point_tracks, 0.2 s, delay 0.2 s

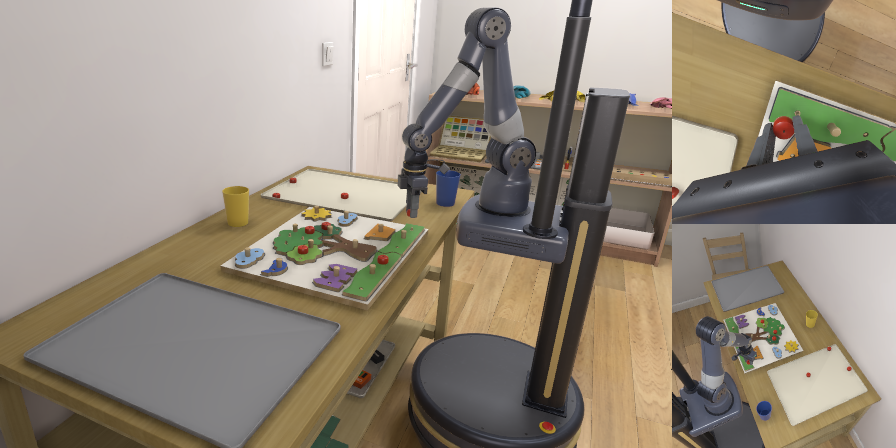R 227 -38 1501, -1 92 40, 17 39 -90, 28. Base. Camera 1449, 1 -92 -39
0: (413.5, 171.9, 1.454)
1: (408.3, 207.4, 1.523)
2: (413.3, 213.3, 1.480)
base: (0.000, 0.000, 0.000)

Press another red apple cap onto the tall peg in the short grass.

0: (414.7, 181.3, 1.441)
1: (410.9, 218.6, 1.497)
2: (413.0, 221.2, 1.479)
